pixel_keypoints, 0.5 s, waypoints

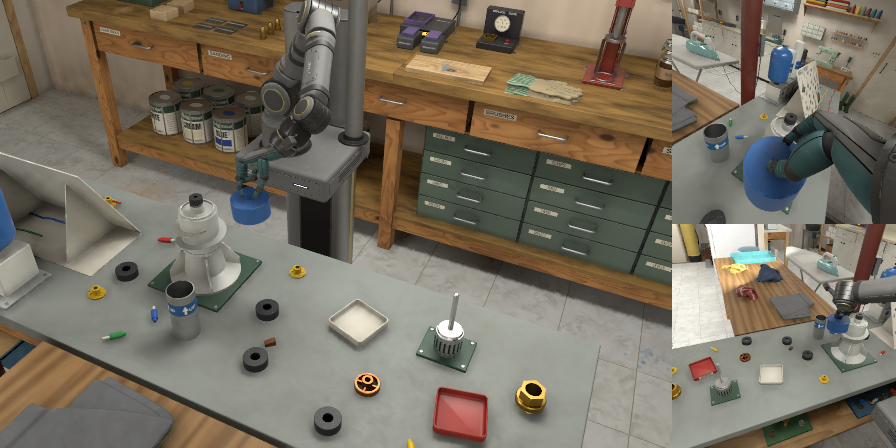R -189 -68 1345, -19 97 13, -94 -22 27, 8, tips 13 24 104, 13 53 105, 5 38 53. Base. Camera 1014, 2 -80 -60

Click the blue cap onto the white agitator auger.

R384332485371414490365410492t502518494i503482493
